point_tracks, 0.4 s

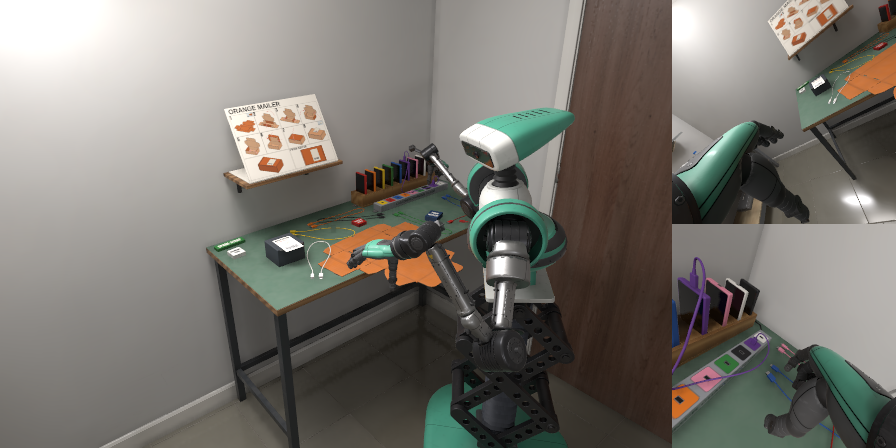R 468 -216 2282, 1 79 62, 67 -46 58, 47, tips 15 4 123, 15 89 124, 7 44 75, -10 41 66, -22 39 59. L 101 129 1240, -16 80 57, 73 49 -48, 96, tips 15 12 123, 21 -106 124, 4 -106 125, -13 -107 122, -28 -104 102. Base. Camera 1763, -4 -91 -42
0: (436.2, 155.6, 2.208)
1: (429.3, 180.5, 2.263)
2: (437.0, 174.8, 2.302)
3: (0.015, 0.004, 0.123)
4: (0.015, 0.089, 0.124)
5: (0.007, 0.044, 0.075)
6: (-0.010, 0.041, 0.066)
7: (-0.022, 0.039, 0.059)
10: (384.3, 236.2, 1.171)
11: (391.7, 285.1, 1.212)
12: (357.3, 261.0, 1.268)
13: (0.015, 0.012, 0.123)
14: (0.021, -0.106, 0.124)
15: (0.004, -0.106, 0.125)
16: (-0.013, -0.107, 0.122)
17: (-0.028, -0.104, 0.102)
base: (0.000, 0.000, 0.000)

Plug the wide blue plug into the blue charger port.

0: (456.1, 160.5, 2.227)
1: (443.4, 181.6, 2.300)
2: (454.7, 178.7, 2.324)
7: (-0.021, 0.039, 0.059)
10: (384.2, 236.3, 1.171)
11: (391.6, 285.1, 1.212)
12: (357.2, 261.0, 1.268)
